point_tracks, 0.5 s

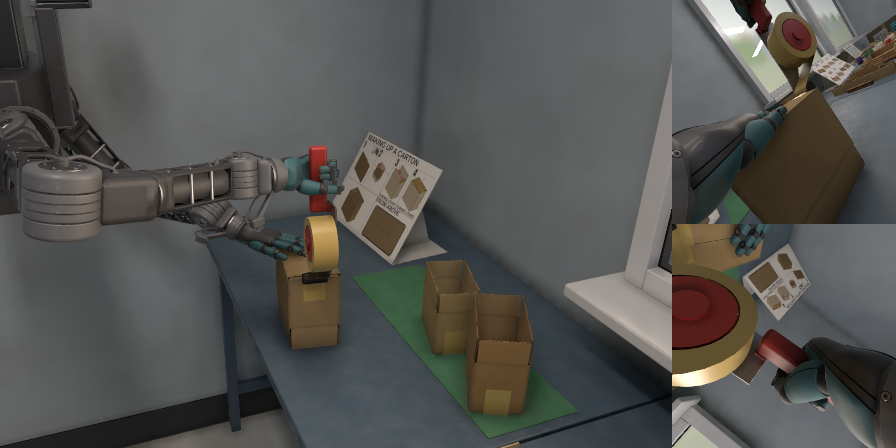R 24 -82 1243, 99 9 -5, 8 -29 95, 0, tips 32 66 103, 18 37 74, 5 35 69, -9 32 68. L -132 115 1507, 43 87 23, -84 30 44, 30, tips 57 -104 74, 26 -143 97, 4 -153 102, -18 -145 97. Base. Camera 1652, 1 -91 -41
0: (286.2, 175.7, 1.249)
1: (347.0, 182.3, 1.233)
2: (347.6, 179.9, 1.252)
3: (0.032, 0.066, 0.103)
4: (0.018, 0.037, 0.074)
5: (0.005, 0.035, 0.069)
6: (-0.009, 0.032, 0.068)
10: (255.9, 227.5, 1.479)
11: (270.8, 274.6, 1.518)
12: (287.7, 269.0, 1.496)
13: (0.057, -0.104, 0.074)
14: (0.026, -0.143, 0.097)
15: (0.004, -0.153, 0.102)
16: (-0.018, -0.145, 0.097)
base: (0.000, 0.000, 0.000)

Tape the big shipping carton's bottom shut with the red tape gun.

0: (281.5, 165.3, 1.302)
1: (339.7, 166.9, 1.281)
2: (340.5, 167.1, 1.301)
3: (0.028, 0.073, 0.099)
4: (0.017, 0.037, 0.067)
5: (0.005, 0.036, 0.067)
6: (-0.008, 0.030, 0.064)
10: (256.6, 230.9, 1.484)
11: (272.0, 277.2, 1.521)
12: (284.0, 274.0, 1.506)
13: (0.056, -0.103, 0.075)
14: (0.030, -0.139, 0.102)
15: (0.001, -0.147, 0.108)
16: (-0.018, -0.141, 0.101)
